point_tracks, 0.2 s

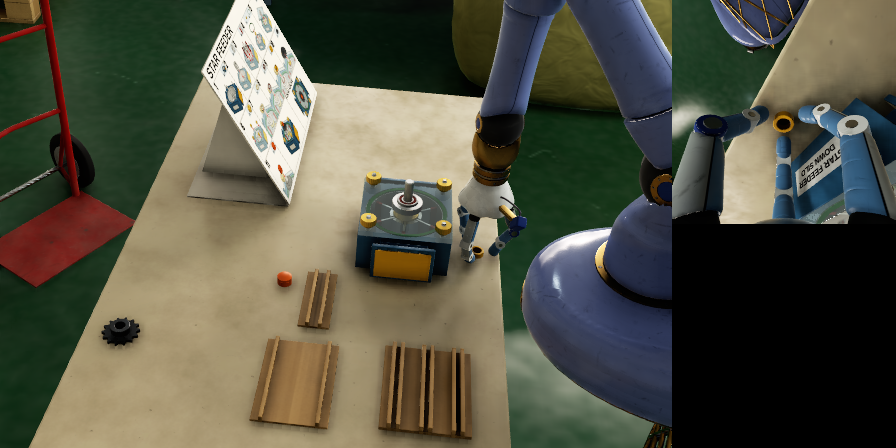R 246 40 1537, -4 79 61, -100 -7 3, 38, tips 0 -27 147, 23 13 146, -23 13 146. Base. Camera 980, 4 -79 -61
0: (486.7, 189.9, 1.464)
1: (493.2, 247.4, 1.536)
2: (460.0, 244.9, 1.538)
3: (0.000, -0.027, 0.147)
4: (0.023, 0.013, 0.146)
5: (-0.023, 0.013, 0.146)
base: (0.000, 0.000, 0.000)

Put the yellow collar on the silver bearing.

0: (486.2, 192.9, 1.468)
1: (492.8, 250.2, 1.540)
2: (459.4, 247.6, 1.542)
4: (0.024, 0.014, 0.146)
5: (-0.023, 0.013, 0.147)
